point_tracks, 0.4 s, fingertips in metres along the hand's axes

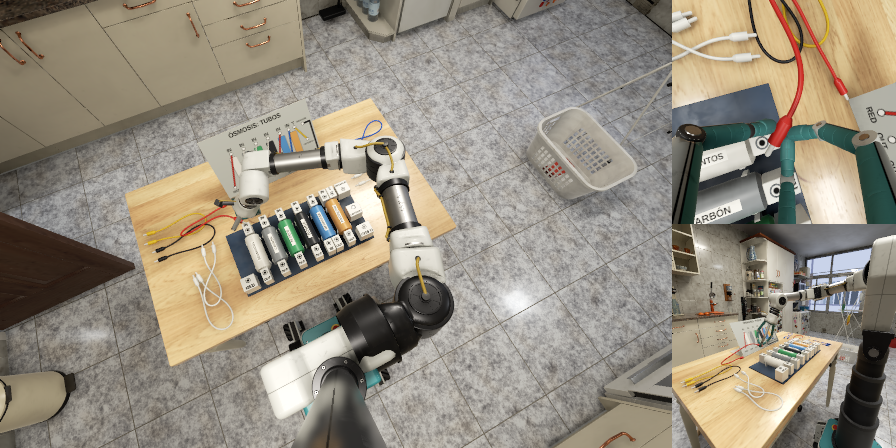R -341 -18 1073, -41 27 87, 32 -85 41, 8, tips 0 -15 199, 4 7 197, -5 7 197. Base. Camera 1121, 0 -36 -93
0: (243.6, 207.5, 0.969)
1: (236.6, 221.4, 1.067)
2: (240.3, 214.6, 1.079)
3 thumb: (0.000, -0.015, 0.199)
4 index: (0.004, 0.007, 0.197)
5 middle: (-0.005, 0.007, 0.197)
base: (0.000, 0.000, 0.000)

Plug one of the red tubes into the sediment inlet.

0: (255.5, 215.3, 0.999)
1: (235.9, 223.4, 1.075)
2: (237.7, 218.4, 1.083)
3 thumb: (0.000, 0.002, 0.193)
4 index: (-0.006, -0.004, 0.191)
5 middle: (0.007, -0.004, 0.191)
